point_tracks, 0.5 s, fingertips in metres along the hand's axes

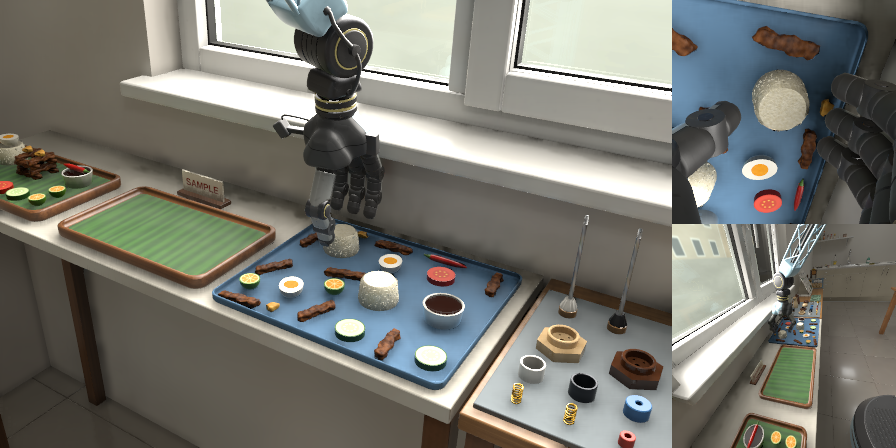R 7 -13 1063, 4 84 54, 45 -50 74, 71, tips 0 -48 176, 30 46 178, 0 46 178, -30 43 178. Camera 1336, 2 -89 -45
0: (336.7, 145.8, 0.998)
1: (326.4, 229.2, 1.030)
2: (352.1, 200.9, 1.097)
3 thumb: (0.000, -0.048, 0.176)
4 index: (0.030, 0.046, 0.178)
5 middle: (0.000, 0.046, 0.178)
6 ring: (-0.030, 0.043, 0.178)

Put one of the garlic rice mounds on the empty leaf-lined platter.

0: (339.6, 157.2, 1.009)
1: (330.4, 237.7, 1.045)
2: (352.8, 212.5, 1.104)
3 thumb: (0.000, -0.043, 0.176)
4 index: (0.030, 0.041, 0.178)
5 middle: (0.000, 0.041, 0.178)
6 ring: (-0.030, 0.038, 0.178)
